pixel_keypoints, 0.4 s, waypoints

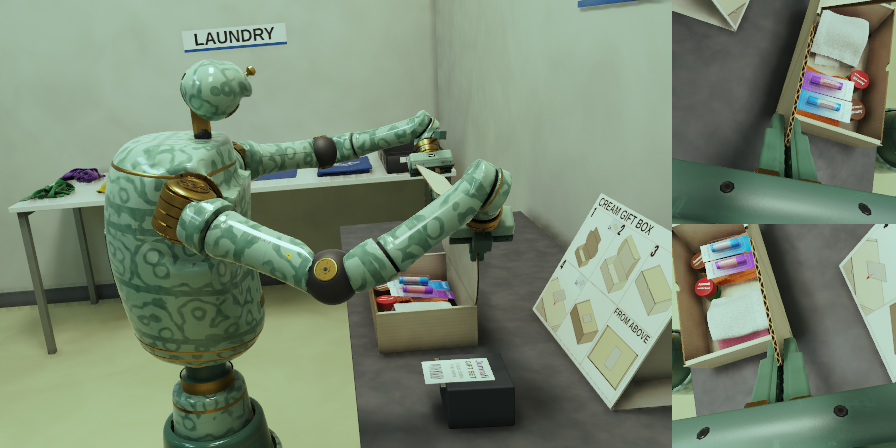R 268 57 1243, 12 56 82, 99 -6 -11, 3. L 261 -72 1680, 14 90 -41, -99 11 -9, 3. Base. Camera 638, -8 -96 -27

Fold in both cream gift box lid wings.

R629491504625543504640543500 L582399499590459498601457501 B500500500
